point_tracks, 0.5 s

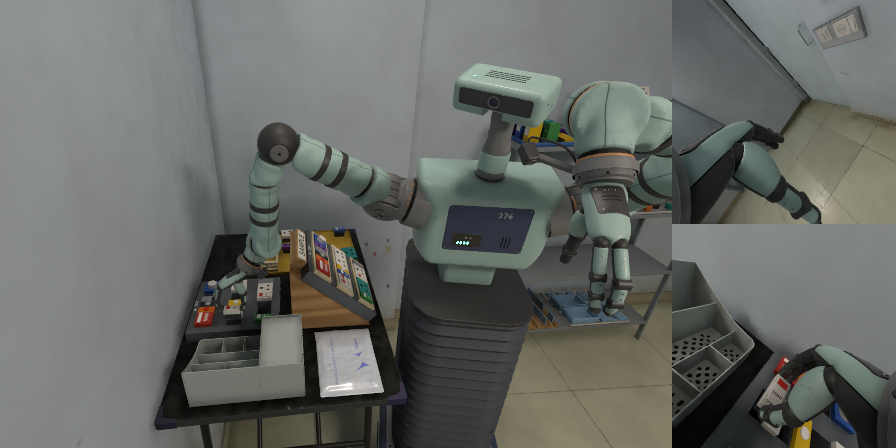R -280 224 1052, 1 95 31, -99 4 -10, 39, tips 14 12 105, 18 64 105, 4 64 105. L 299 67 476, -1 88 47, 12 -47 88, 81, tips 13 10 103, 18 -89 104, 3 -90 105. Base. Camera 783, 1 -88 -47
0: (226.2, 265.6, 1.015)
1: (241.9, 305.8, 1.055)
2: (219.4, 307.2, 1.049)
3: (0.014, 0.012, 0.105)
4: (0.018, 0.064, 0.105)
5: (0.004, 0.064, 0.105)
10: (615.3, 186.4, 0.419)
11: (564.8, 255.4, 0.520)
12: (600.5, 304.8, 0.432)
13: (0.013, 0.010, 0.103)
14: (0.018, -0.089, 0.104)
15: (0.003, -0.090, 0.105)
base: (0.000, 0.000, 0.000)

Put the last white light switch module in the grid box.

0: (226.4, 271.2, 1.024)
1: (238.9, 311.0, 1.064)
2: (221.9, 312.1, 1.059)
3: (0.015, 0.036, 0.100)
4: (0.018, 0.050, 0.103)
5: (0.004, 0.056, 0.103)
